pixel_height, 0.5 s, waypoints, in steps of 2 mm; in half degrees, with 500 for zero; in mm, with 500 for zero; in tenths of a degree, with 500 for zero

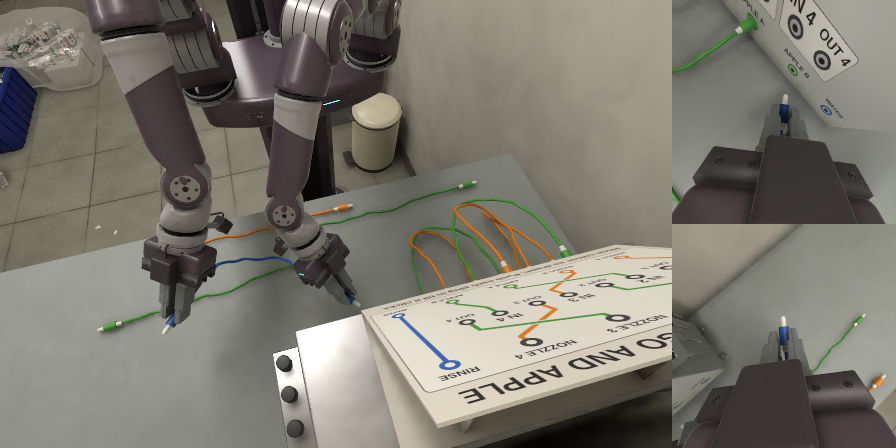R -281 558 159, -26 75 -61, -94 -6 33, 15. L -6 677 223, 45 79 -43, -59 -10 -80, 14. Base. Camera 1625, -3 87 49, 100 4 0

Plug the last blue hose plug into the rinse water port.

R186290557508459513485 L328290478505532498486 B500500500
